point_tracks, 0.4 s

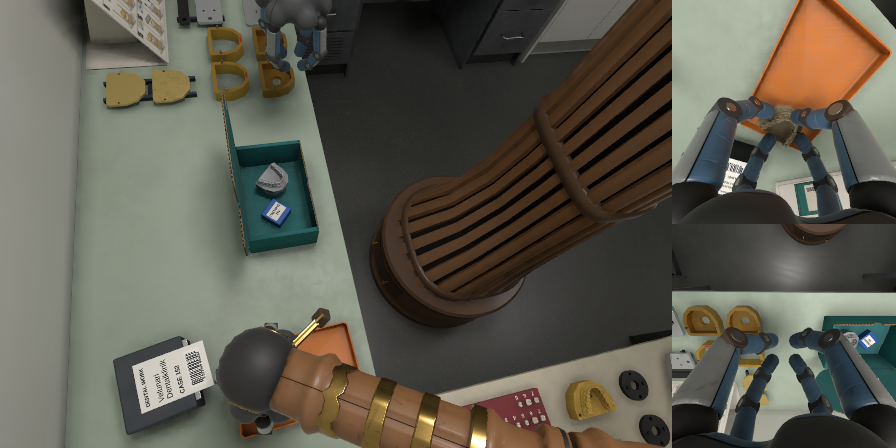R -89 -341 784, -12 39 91, -54 75 -39, 29, tips 0 -25 179, 24 0 178, 0 24 179, -25 0 179. L -115 260 653, -13 39 91, 99 4 12, 38, tips 0 26 175, 35 3 178, 0 -31 177, -34 3 178. Base. Camera 1624, 12 -39 -91
0: (292.4, 1.5, 0.675)
1: (298.0, 48.7, 0.794)
2: (284.0, 62.6, 0.774)
3: (0.000, -0.025, 0.179)
4: (0.024, 0.000, 0.178)
5: (0.000, 0.024, 0.179)
6: (-0.025, 0.000, 0.179)
10: (264.5, 373.5, 0.544)
11: (284.6, 376.1, 0.657)
12: (250.1, 376.2, 0.650)
13: (0.000, 0.026, 0.175)
14: (0.035, 0.003, 0.178)
15: (0.000, -0.031, 0.177)
16: (-0.034, 0.003, 0.178)
base: (0.000, 0.000, 0.000)

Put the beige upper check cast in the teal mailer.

0: (292.7, 1.4, 0.675)
1: (298.3, 48.6, 0.794)
2: (284.2, 62.6, 0.774)
4: (0.025, 0.000, 0.178)
10: (285.0, 323.9, 0.525)
11: (296.4, 337.5, 0.636)
12: (270.5, 333.0, 0.633)
13: (0.000, 0.008, 0.165)
14: (-0.002, -0.001, 0.157)
15: (0.000, 0.003, 0.156)
16: (0.002, 0.000, 0.157)
